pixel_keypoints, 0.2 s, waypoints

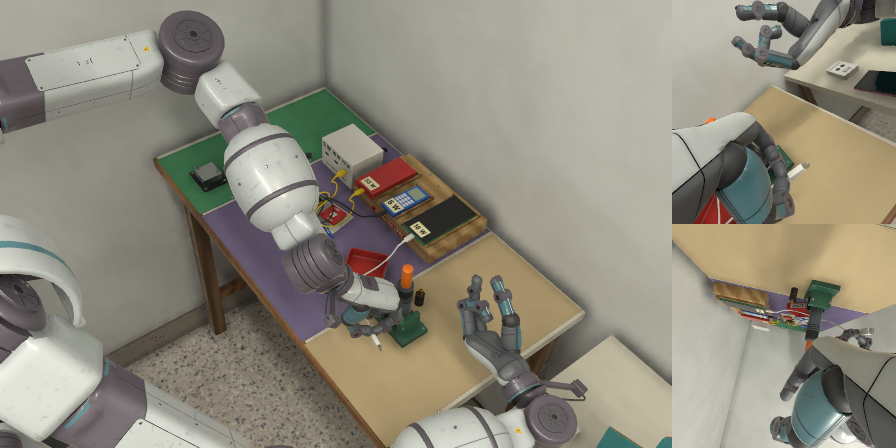R 267 110 1235, -10 -99 -3, -58 4 81, 12, tips 21 35 153, 23 81 155, 9 55 93. L 68 209 1361, -5 69 72, -94 21 -26, 0, tips 25 -49 134, 28 -66 136, 9 -56 79. Base. Camera 1234, 1 -68 -74

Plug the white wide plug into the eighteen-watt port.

R655691500656591498641591502t500500500i500501500m500500500 L547574483527639477538634481t501489494i502511493m500500501 B500500500
